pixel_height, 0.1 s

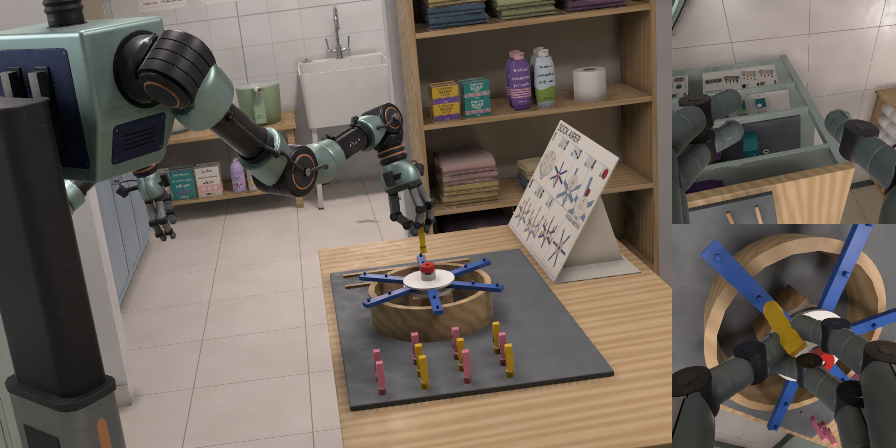R 99 617 1858, 22 94 -27, 77 -33 -54, 0, tips 0 -7 143, 12 13 146, -12 -4 142. L -465 614 2075, 16 97 19, 4 -20 98, 54, tips 0 36 145, 12 -35 147, -12 -35 146. Base. Camera 789, -4 30 95, 99 12 0

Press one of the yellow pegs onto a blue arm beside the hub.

R417228172501500500500t500524485i500473486m500486491 L169225174500500500501t500500500i500500500m500500500 B500500500
